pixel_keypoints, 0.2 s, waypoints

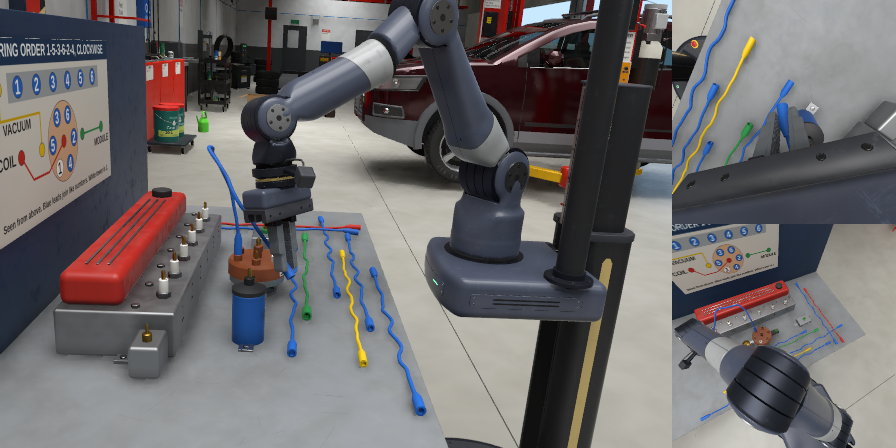R -79 60 975, 10 98 16, -60 19 -78, 13. Base. Camera 1293, 6 -96 -27

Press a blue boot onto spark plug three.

R427418520432525526423529537 B500500500
